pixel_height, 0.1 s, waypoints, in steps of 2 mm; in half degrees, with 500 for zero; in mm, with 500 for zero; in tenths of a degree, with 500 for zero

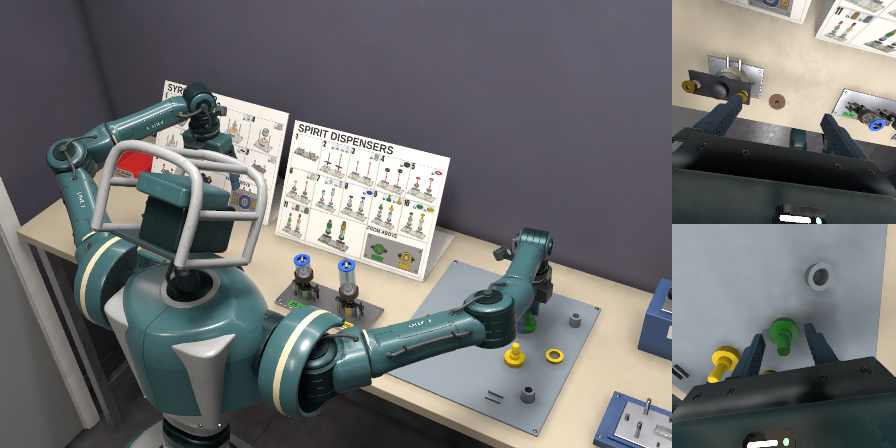R 323 1263 1218, 0 100 -1, 62 1 79, 56. L -361 1054 1522, 0 100 0, 85 0 -53, 110. Base. Camera 2175, -5 62 78, 100 7 0

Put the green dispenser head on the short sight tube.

R526320453501501500500 L214177561 B500500500
